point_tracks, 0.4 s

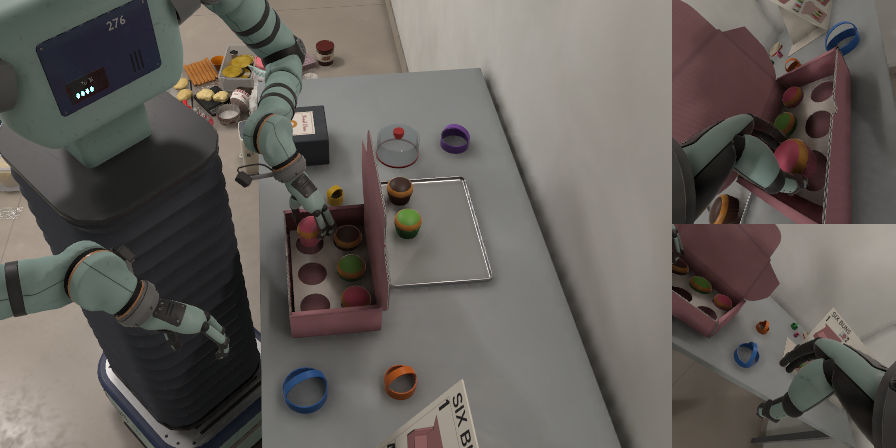R -202 178 1010, 9 67 74, 99 4 -16, 55, tips 13 5 105, 18 73 106, 3 73 106. L -48 7 1314, 2 67 75, -80 -44 41, 42, tips 12 -10 105, 17 -65 105, 3 -64 105. Base. Camera 1880, -2 -66 -75
0: (175.7, 296.3, 0.921)
1: (173.0, 342.9, 1.016)
2: (222.0, 346.4, 1.004)
3: (0.013, 0.005, 0.105)
4: (0.018, 0.073, 0.106)
5: (0.003, 0.073, 0.106)
10: (306.6, 182.1, 1.224)
11: (297.3, 219.7, 1.327)
12: (322.7, 234.0, 1.301)
13: (0.012, -0.010, 0.105)
14: (0.017, -0.065, 0.105)
15: (0.003, -0.064, 0.105)
base: (0.000, 0.000, 0.000)

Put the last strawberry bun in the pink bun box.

0: (175.9, 296.2, 0.921)
1: (173.0, 342.8, 1.016)
2: (222.1, 346.3, 1.004)
5: (0.004, 0.073, 0.106)
10: (307.7, 195.7, 1.251)
11: (301.4, 233.3, 1.350)
12: (320.4, 244.2, 1.331)
13: (0.013, -0.014, 0.105)
14: (0.017, -0.063, 0.105)
15: (0.003, -0.063, 0.105)
